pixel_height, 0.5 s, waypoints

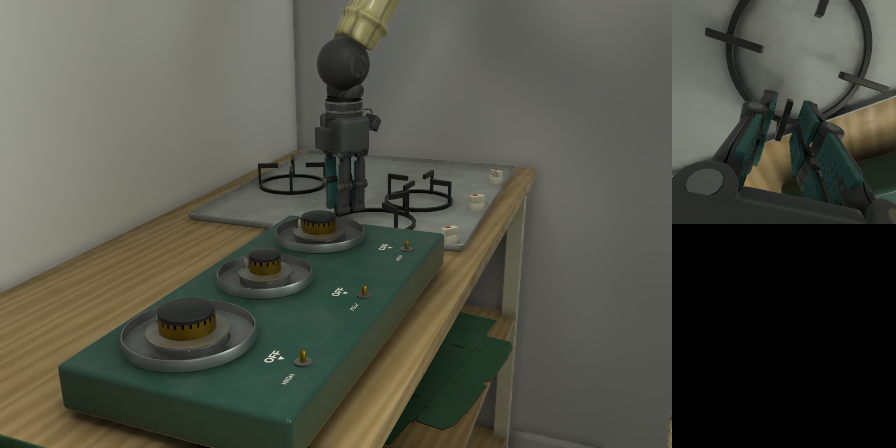R 11 357 1192, 0 100 0, 48 0 -88, 25. Camera 417, 0 32 95, 100 1 0

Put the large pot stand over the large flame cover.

R344198060501500501477
